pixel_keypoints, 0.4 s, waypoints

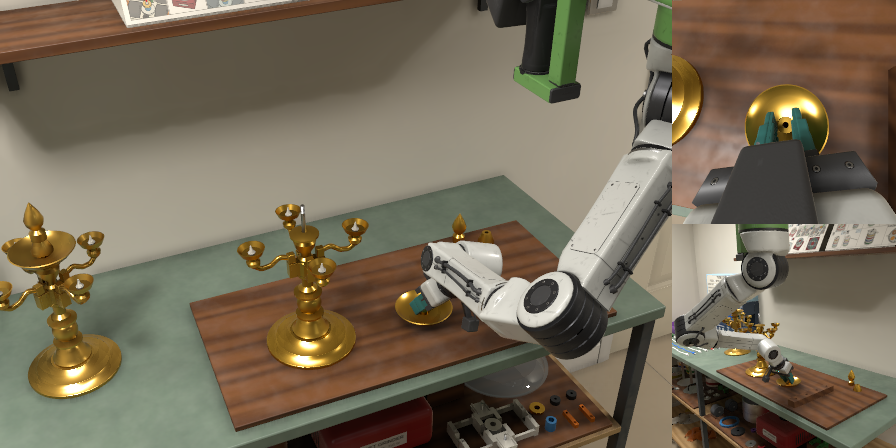R 176 161 1581, -34 41 85, 81 -34 48, 23. Base. Camera 1035, -4 -84 -54

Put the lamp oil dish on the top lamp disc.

R611491442580530450588525443 B500500500
